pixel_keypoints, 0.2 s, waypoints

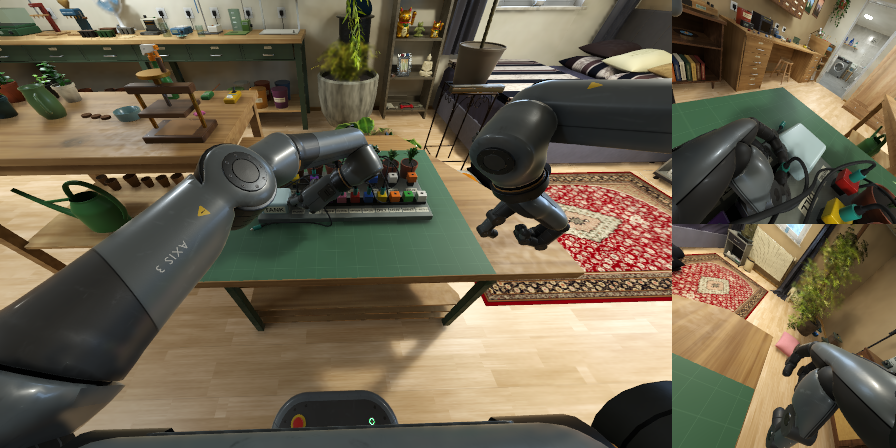R 329 29 430, 0 68 73, 98 13 -12, 28, tips 17 16 108, 27 77 109, 6 44 75, -13 40 67. L -113 -81 652, -62 -2 78, 53 -75 40, 0, tips 14 -36 107, 25 -55 110, 6 -45 63, -14 -43 56. Base. Head -1 47. Camera 473, 0 -68 -73

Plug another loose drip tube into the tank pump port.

R711446507653517506682522504t500500500i500500500m500500500r500500500 L484459517464461515459467515t509472481i498525478m500501501r500500500 B500500500
